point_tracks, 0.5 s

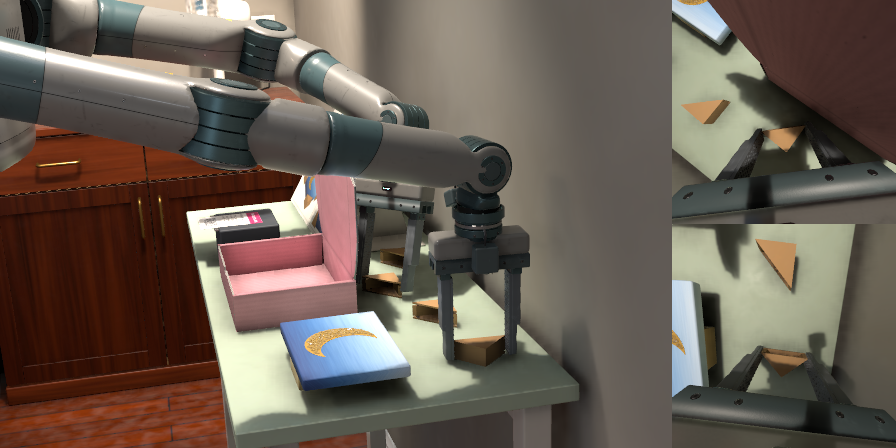R 200 170 1371, 5 96 28, 99 -8 10, 76. L 80 93 1634, -11 99 5, -82 -12 56, 76. Base. Camera 580, -5 -96 -28
0: (477.8, 263.7, 1.337)
1: (444.6, 348.6, 1.367)
2: (512.5, 342.2, 1.376)
10: (391.4, 207.4, 1.627)
11: (359.1, 275.0, 1.661)
12: (408.4, 283.8, 1.607)
base: (0.000, 0.000, 0.000)

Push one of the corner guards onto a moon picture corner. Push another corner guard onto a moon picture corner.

0: (476.3, 237.4, 1.324)
1: (446.2, 323.4, 1.354)
2: (507.7, 317.3, 1.364)
10: (389.3, 162.5, 1.600)
11: (363.1, 233.0, 1.637)
12: (402.4, 239.1, 1.576)
